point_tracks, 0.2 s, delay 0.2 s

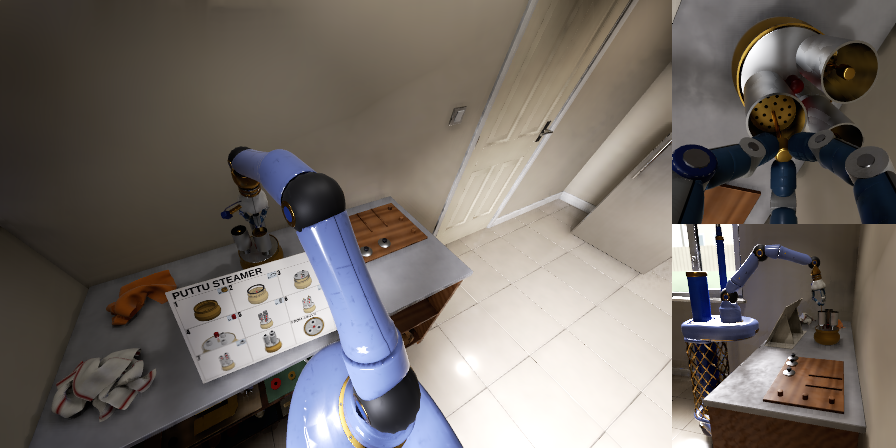R -270 -8 766, -15 60 79, -38 -77 51, 8, tips 0 -13 146, 11 6 147, -10 6 147. Base. Camera 785, 0 -73 -68
0: (250.8, 196.4, 0.672)
1: (256.9, 223.9, 0.759)
2: (255.2, 217.5, 0.774)
3: (0.000, -0.013, 0.146)
4: (0.011, 0.006, 0.147)
5: (-0.010, 0.006, 0.147)
base: (0.000, 0.000, 0.000)

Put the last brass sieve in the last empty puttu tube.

0: (253.0, 205.2, 0.705)
1: (258.9, 230.5, 0.792)
2: (257.8, 226.3, 0.803)
3: (0.000, -0.006, 0.143)
4: (0.002, 0.001, 0.142)
5: (-0.002, 0.001, 0.142)
